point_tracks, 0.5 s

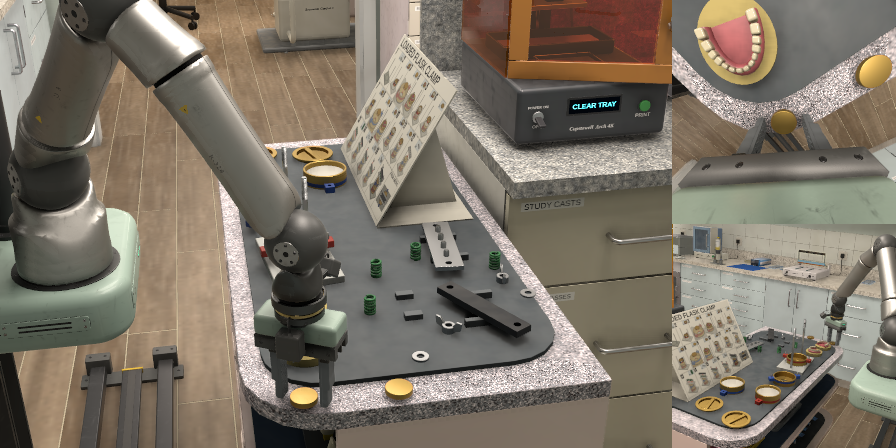R -43 221 1198, 3 90 44, 94 13 -32, 52. Base. Camera 741, -3 -90 -44
0: (298.8, 312.7, 1.146)
1: (277.8, 385.3, 1.210)
2: (328.3, 395.7, 1.187)
base: (0.000, 0.000, 0.000)

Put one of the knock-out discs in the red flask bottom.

0: (298.5, 313.3, 1.146)
1: (285.8, 387.5, 1.207)
2: (319.4, 394.4, 1.191)
